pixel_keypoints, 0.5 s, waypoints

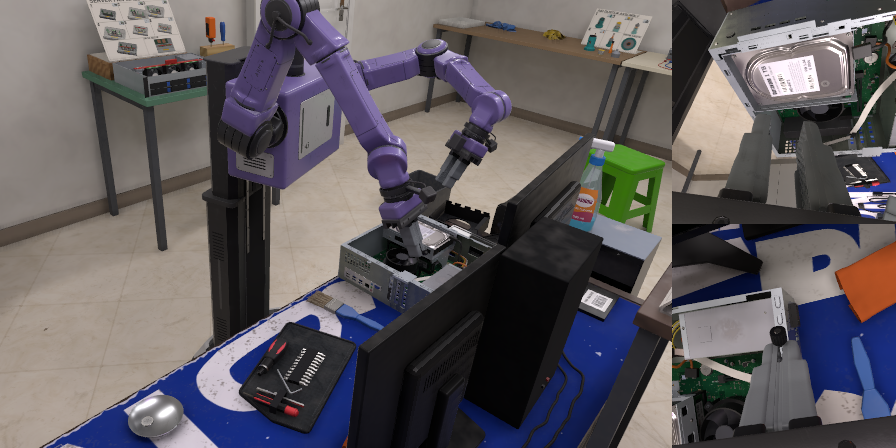R 170 55 1142, 32 89 31, -65 45 -62, 2. L 280 -111 1378, -49 83 26, 39 48 -79, 22. Base. Camera 1532, 7 -87 -49

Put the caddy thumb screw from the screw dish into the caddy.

R557430599580483613582488615 L633373500 B500500500
